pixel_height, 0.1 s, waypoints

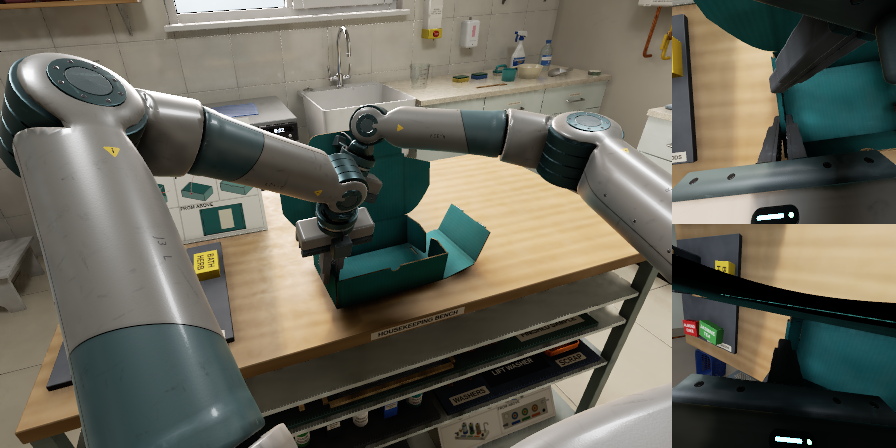R -51 447 679, -42 90 -14, 85 44 30, 0. L -35 490 622, -12 94 33, 94 0 33, 9. Base. Camera 539, -2 51 86, 100 5 0

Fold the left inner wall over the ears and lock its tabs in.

R321253061500500497500 L330281032499500498497 B500500500
